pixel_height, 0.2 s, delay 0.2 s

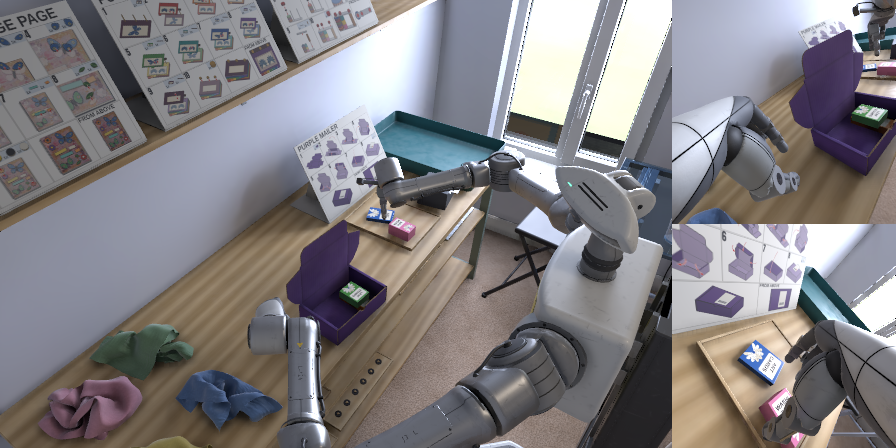R 151 1046 1415, 1 100 0, 17 0 99, 57, tips 10 1 134, 16 101 136, 7 47 80, -11 43 71. L -128 998 852, 24 93 29, 41 18 -90, 17, tips 15 -28 134, 17 -74 135, 7 -47 80, -11 -43 71. Base. Camera 1172, -1 62 78, 100 1 0

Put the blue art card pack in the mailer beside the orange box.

R381197095502519500501t500500500i500500500m500500500r500500500 L287326174500500500499t500500500i500501500m500500500r500500500 B500500500
